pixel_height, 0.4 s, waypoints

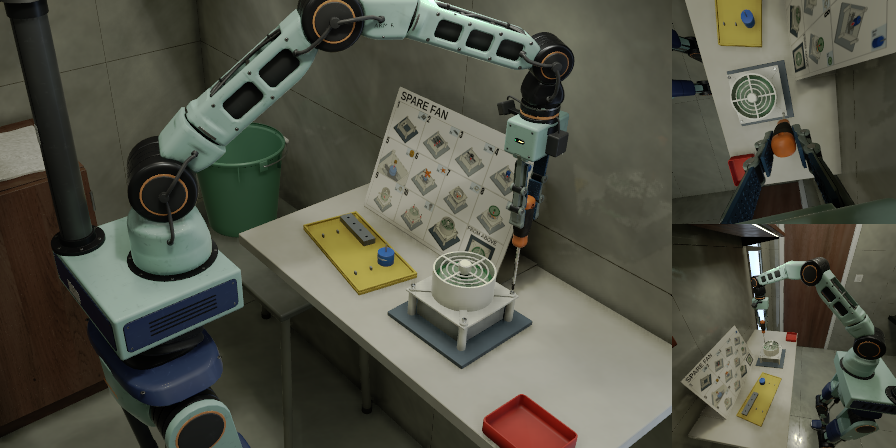R 332 696 1139, 1 100 0, 73 0 69, 31. Base. Camera 955, 0 54 84, 100 0 0

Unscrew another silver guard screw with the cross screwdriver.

R524210259500609500469 B500500500
